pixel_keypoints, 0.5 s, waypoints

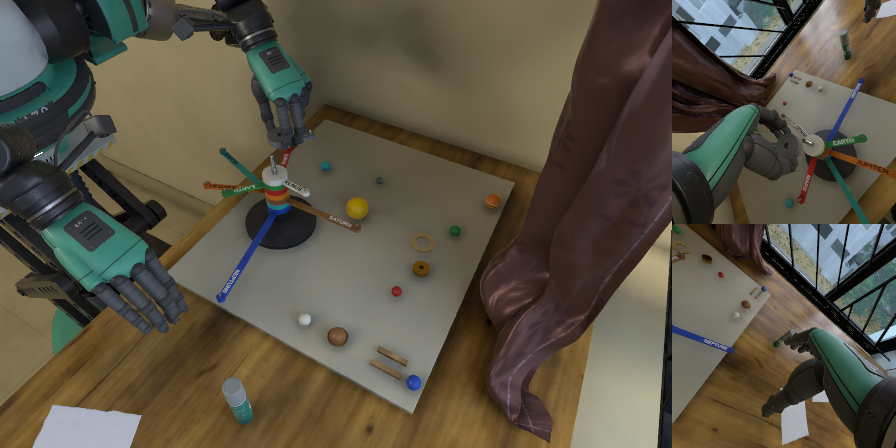R -248 84 560, 0 67 74, 86 37 -34, 96, tips 15 -12 123, 21 106 124, 4 106 125, -13 107 122, -28 104 102. L -94 -152 725, 0 67 74, -64 -57 52, 36, tips 15 -20 124, 24 -71 125, 7 -72 125, -10 -43 56, -22 -42 51. Base. Camera 641, 0 -68 -74

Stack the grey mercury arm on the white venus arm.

R273503500278569500342624499 L426284497428373492442391502t502478495i499511498m499510497r500500500l501501501 B500500500
